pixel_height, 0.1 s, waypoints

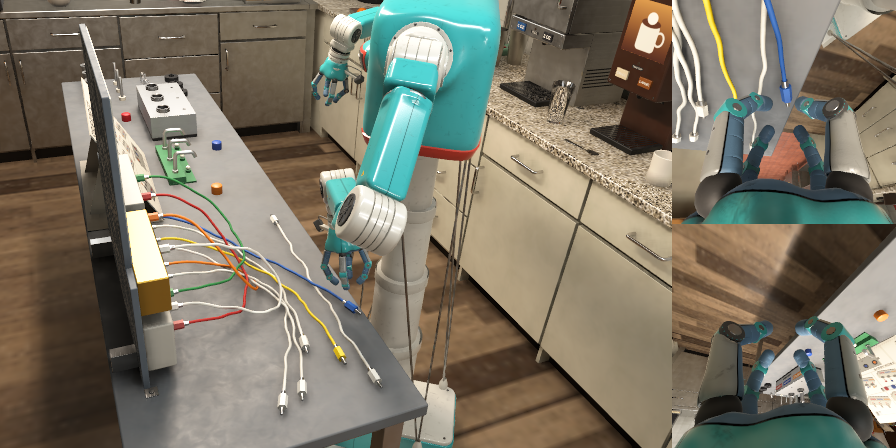R 15 638 1751, -19 97 14, -97 -17 -15, 38, tips 0 -25 123, 26 0 123, 0 26 123, -26 0 123. L 77 804 1081, 16 97 -20, 14 17 97, 37, tips 0 25 124, 26 0 123, 0 -25 123, -25 0 123. Base. Camera 881, 3 52 85, 100 -6 0

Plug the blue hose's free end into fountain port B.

R326097244500500500501t500500500i500500500m500500500r500500500 L348279075500497500501t500501500i501500500m500500500r500500500 B499500500
